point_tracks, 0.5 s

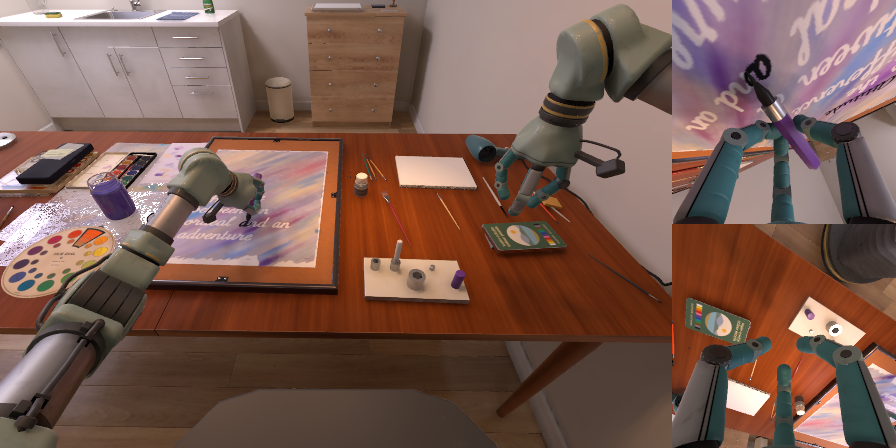R 324 -42 536, 0 74 67, -100 -3 3, 34, tips 0 -25 146, 22 13 147, -22 13 147. L -219 -65 810, 15 15 98, -97 -15 17, 10, tips 0 20 146, 5 -8 143, -7 -8 142. Base. Head 0 42. Camera 1309, 0 -74 -67
0: (549.7, 136.5, 0.456)
1: (532.7, 199.9, 0.536)
2: (501.7, 199.0, 0.537)
3: (0.000, -0.025, 0.146)
4: (0.022, 0.013, 0.147)
5: (-0.022, 0.013, 0.147)
10: (231.9, 187.0, 0.693)
11: (248.1, 198.0, 0.813)
12: (258.6, 199.5, 0.808)
13: (0.000, 0.020, 0.146)
14: (0.005, -0.008, 0.143)
15: (-0.007, -0.008, 0.142)
base: (0.000, 0.000, 0.000)
head: (0.000, 0.732)

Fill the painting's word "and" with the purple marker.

0: (549.8, 136.6, 0.456)
1: (532.8, 199.9, 0.536)
2: (501.8, 199.0, 0.537)
4: (0.021, 0.013, 0.147)
5: (-0.021, 0.013, 0.147)
10: (234.2, 187.1, 0.693)
11: (251.8, 198.3, 0.812)
12: (258.8, 199.4, 0.808)
13: (0.000, -0.002, 0.134)
14: (-0.010, 0.008, 0.130)
15: (0.008, 0.003, 0.131)
